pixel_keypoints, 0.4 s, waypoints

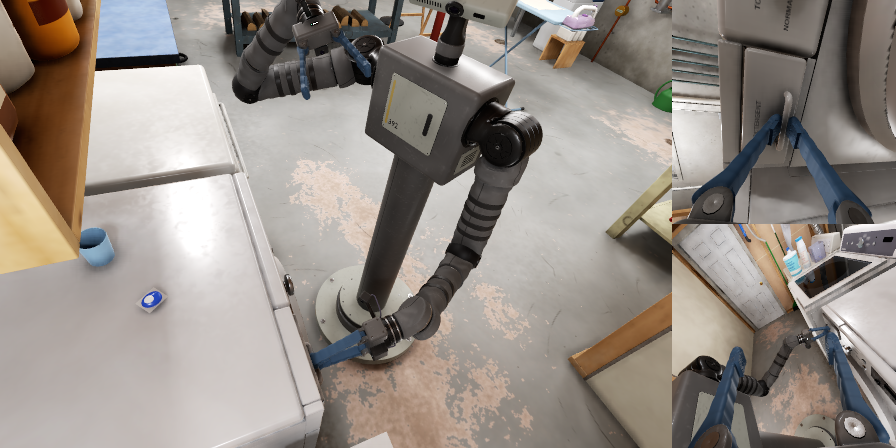R 0 -306 767, 32 90 -31, -94 34 2, 124. L -41 302 788, -93 34 -16, 10 61 78, 9. Camera 1660, 10 -67 -73

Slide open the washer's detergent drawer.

R481226498529271498466305500 L586642558540674554540669564
